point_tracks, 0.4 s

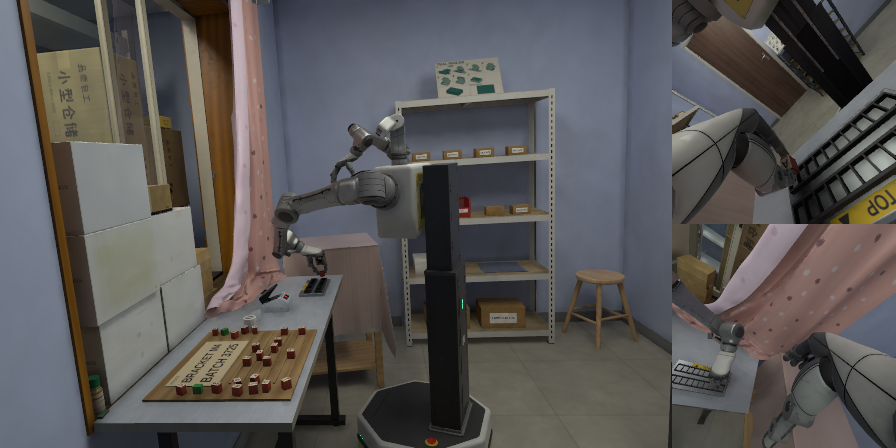R 42 -199 2148, 7 99 14, -90 0 43, 104, tips 9 -10 133, 25 112 135, 7 113 135, -11 113 131. L -70 229 2144, 31 89 32, -95 28 16, 8, tips 16 -34 134, 17 -67 135, 7 -49 68, -11 -46 60. Base. Camera 598, -7 -99 -14
0: (341.9, 157.1, 2.131)
1: (355.4, 181.5, 2.122)
2: (332.1, 182.6, 2.175)
3: (0.009, -0.010, 0.133)
4: (0.025, 0.112, 0.135)
5: (0.007, 0.113, 0.135)
6: (-0.011, 0.113, 0.131)
10: (312.3, 248.7, 2.106)
11: (317.7, 271.1, 2.147)
12: (323.2, 269.6, 2.142)
13: (0.016, -0.034, 0.134)
14: (0.017, -0.067, 0.135)
15: (0.007, -0.049, 0.068)
16: (-0.011, -0.046, 0.060)
base: (0.000, 0.000, 0.000)

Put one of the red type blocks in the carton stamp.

0: (341.9, 157.1, 2.132)
1: (355.4, 181.5, 2.122)
2: (332.1, 182.6, 2.175)
10: (312.7, 251.4, 2.111)
11: (318.8, 273.6, 2.150)
12: (322.7, 272.5, 2.147)
13: (0.019, -0.053, 0.128)
14: (0.020, -0.048, 0.128)
